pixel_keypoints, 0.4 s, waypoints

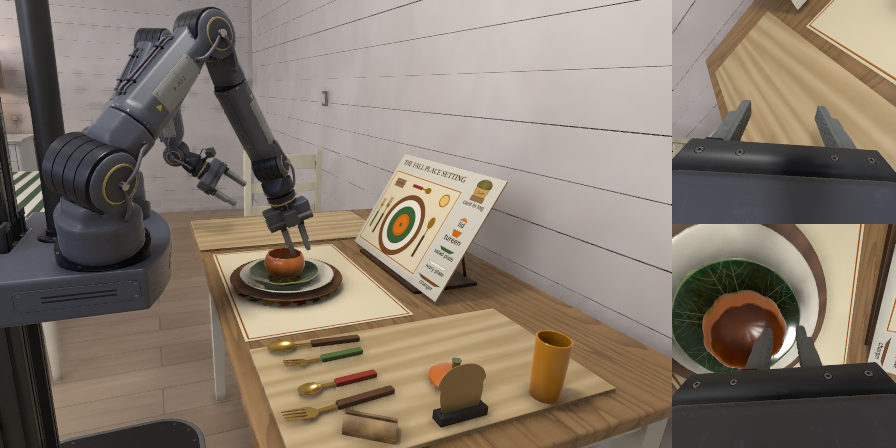R -92 60 1146, 28 88 38, 90 -38 22, 28. L -323 -103 1485, 78 52 35, -23 75 -62, 79. Base. Camera 478, 4 -96 -28

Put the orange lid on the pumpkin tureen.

R456461435463531445483522436 L370421500
